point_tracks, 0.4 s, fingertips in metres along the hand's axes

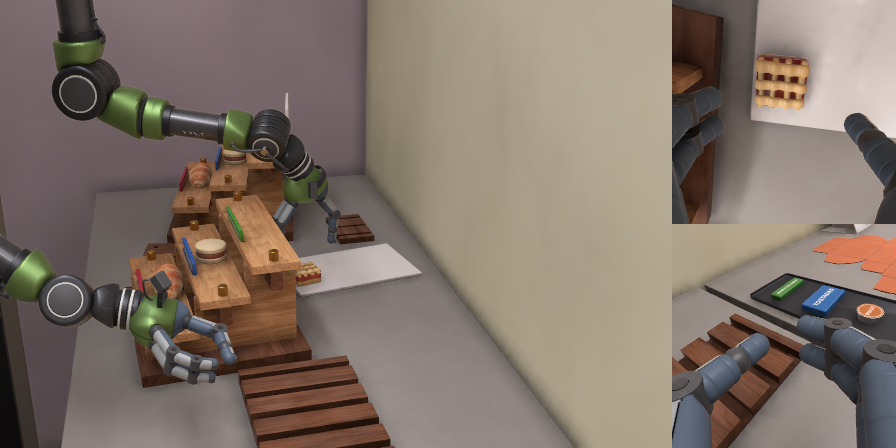R -163 189 1181, 78 45 -44, -59 30 -75, 21, tips 0 -20 145, 12 18 147, -12 19 147. L -58 33 1702, 1 93 36, 90 -16 40, 90, tips 0 54 146, 12 -52 147, -12 -53 147. Base. Camera 753, 0 -93 -37
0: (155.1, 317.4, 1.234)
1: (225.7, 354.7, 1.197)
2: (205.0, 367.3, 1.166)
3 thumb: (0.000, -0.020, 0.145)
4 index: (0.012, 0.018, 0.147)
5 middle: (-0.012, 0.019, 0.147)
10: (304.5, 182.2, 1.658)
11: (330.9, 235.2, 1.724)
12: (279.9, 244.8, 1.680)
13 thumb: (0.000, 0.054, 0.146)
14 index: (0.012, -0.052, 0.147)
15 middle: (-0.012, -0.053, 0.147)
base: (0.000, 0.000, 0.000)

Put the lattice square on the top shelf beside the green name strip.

0: (155.1, 317.5, 1.234)
1: (225.6, 354.7, 1.196)
2: (205.1, 367.2, 1.166)
4 index: (0.012, 0.019, 0.146)
5 middle: (-0.012, 0.018, 0.147)
10: (302.8, 194.7, 1.669)
11: (324.6, 247.5, 1.732)
12: (282.5, 255.8, 1.695)
13 thumb: (0.000, 0.045, 0.146)
14 index: (0.012, -0.042, 0.147)
15 middle: (-0.012, -0.043, 0.147)
